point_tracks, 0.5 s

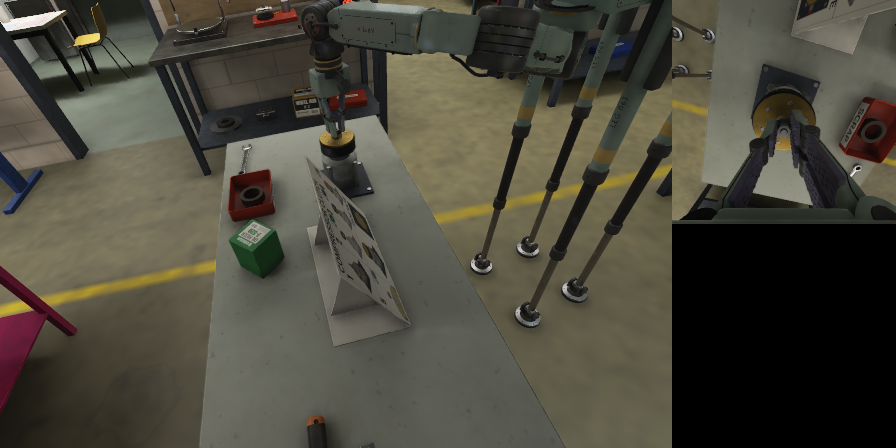R 0 -251 910, 11 72 69, -89 38 -25, 16. Base. Camera 638, -11 -71 -69
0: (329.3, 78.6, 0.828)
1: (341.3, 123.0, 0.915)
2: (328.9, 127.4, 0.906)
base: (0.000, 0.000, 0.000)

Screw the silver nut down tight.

0: (327.8, 78.9, 0.828)
1: (337.0, 125.9, 0.907)
2: (330.1, 124.9, 0.914)
